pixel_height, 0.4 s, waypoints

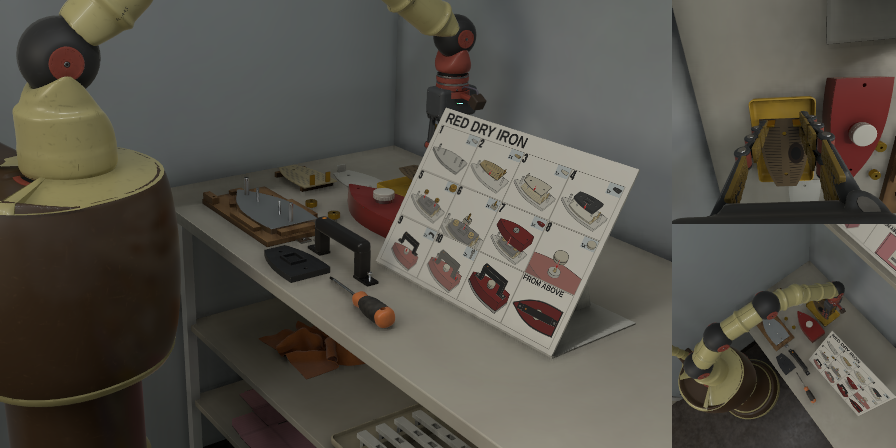R 231 619 1844, 0 100 0, -83 0 -55, 50. Base. Camera 701, 0 37 93, 100 -1 0

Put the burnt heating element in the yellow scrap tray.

R447185054500500500491 B500500500
